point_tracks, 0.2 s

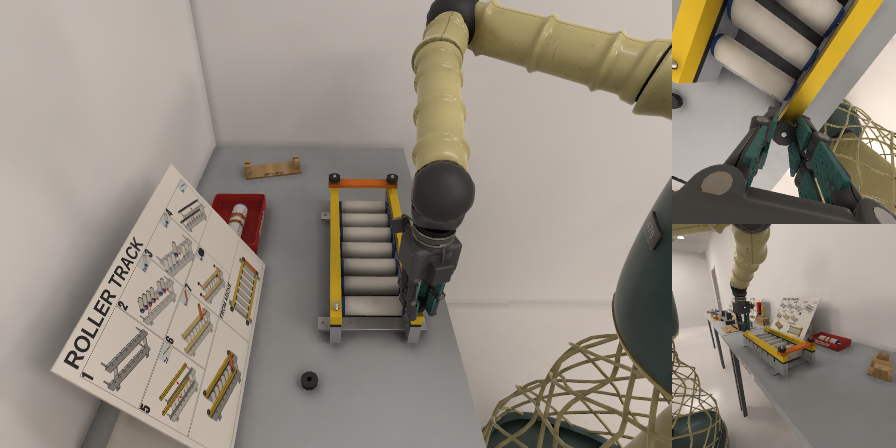R 144 135 724, -2 78 63, 96 -16 22, 24. Base. Camera 665, 2 -77 -63
0: (428.4, 249.6, 0.648)
1: (405.8, 302.6, 0.719)
2: (428.9, 297.5, 0.728)
base: (0.000, 0.000, 0.000)

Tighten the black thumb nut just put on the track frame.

0: (429.0, 249.3, 0.648)
1: (402.3, 303.0, 0.717)
2: (432.3, 296.6, 0.731)
